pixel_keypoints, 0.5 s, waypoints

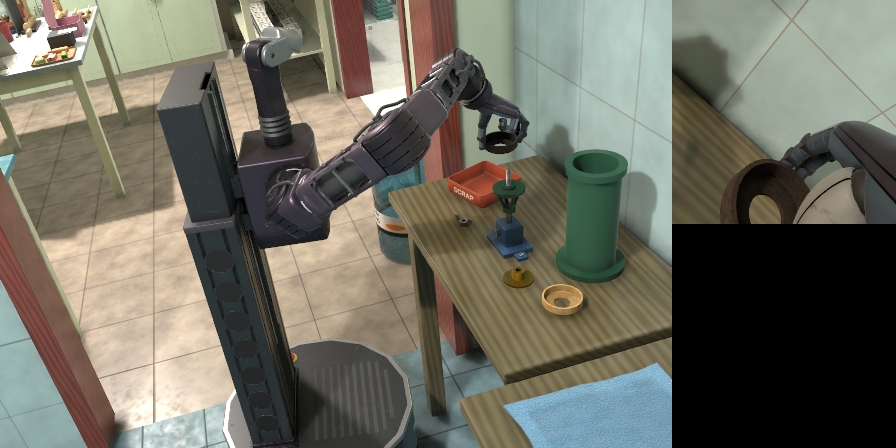R 336 -171 1387, 15 84 53, 96 -24 12, 63, tips 12 0 105, 20 76 105, 5 76 105, -8 35 47, -18 35 43. Base. Camera 856, -15 -84 -53

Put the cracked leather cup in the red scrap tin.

R644324644632398644661392632t500510501i499494501m500495500r500500500l500499501 B500500500
